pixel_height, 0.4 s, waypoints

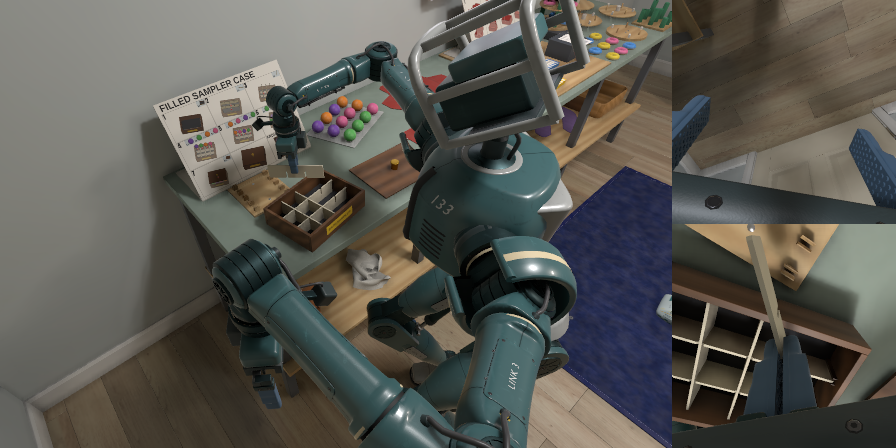R -145 721 944, 4 100 1, 11 -1 99, 2. L -112 574 290, 0 100 0, 6 0 -100, 110. Base. Camera 842, -3 71 70, 100 4 0

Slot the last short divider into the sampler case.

R317171120499550497498 L274360268 B500500500
